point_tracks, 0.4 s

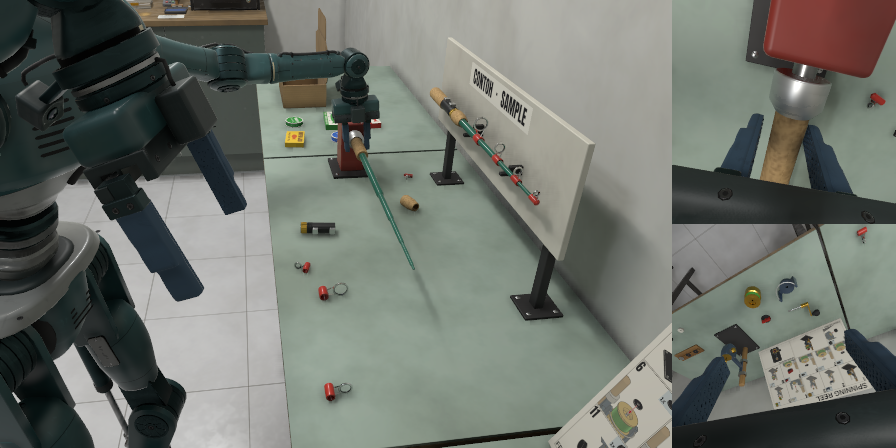R -98 9 439, 37 82 44, 11 -51 85, 110. L 53 -199 1434, 6 84 53, 99 -13 9, 39. Base. Camera 1505, 2 -85 -52
0: (125.9, 91.7, 0.385)
1: (178.9, 285.4, 0.383)
2: (231.0, 195.0, 0.494)
10: (354.0, 98.6, 1.370)
11: (367.5, 142.9, 1.437)
12: (344.4, 145.6, 1.431)
base: (0.000, 0.000, 0.000)

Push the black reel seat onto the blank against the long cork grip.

0: (125.8, 92.4, 0.386)
1: (178.8, 286.0, 0.383)
2: (230.9, 195.5, 0.494)
10: (354.5, 93.4, 1.361)
11: (368.6, 138.0, 1.428)
12: (344.4, 140.9, 1.423)
